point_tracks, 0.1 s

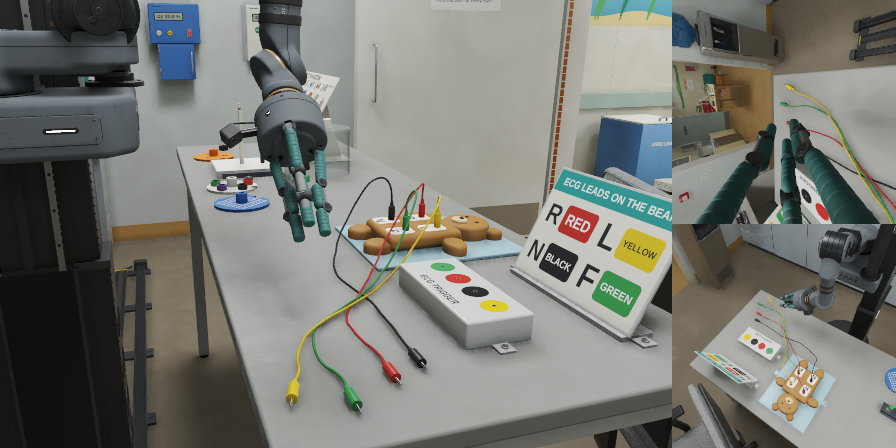R -34 1 777, 19 82 -54, -80 45 40, 24. Base. Camera 1232, 0 -95 -30
0: (294.7, 154.3, 0.842)
1: (322.4, 216.0, 0.768)
2: (295.9, 231.4, 0.786)
base: (0.000, 0.000, 0.000)

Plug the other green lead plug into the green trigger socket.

0: (294.9, 154.3, 0.843)
1: (322.6, 215.8, 0.769)
2: (296.1, 231.3, 0.787)
base: (0.051, -0.001, -0.001)
